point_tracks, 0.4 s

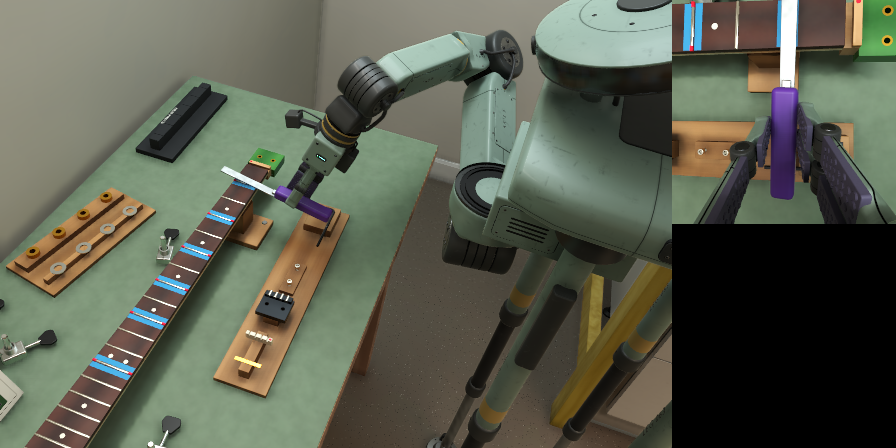R -67 -54 1086, -47 62 64, 30 -57 77, 24. Base. Camera 1750, 9 -70 -71
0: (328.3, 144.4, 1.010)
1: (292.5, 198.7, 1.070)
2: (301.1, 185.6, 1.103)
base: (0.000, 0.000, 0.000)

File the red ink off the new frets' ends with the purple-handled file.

0: (347.7, 153.7, 1.002)
1: (313.6, 204.6, 1.071)
2: (317.3, 198.4, 1.086)
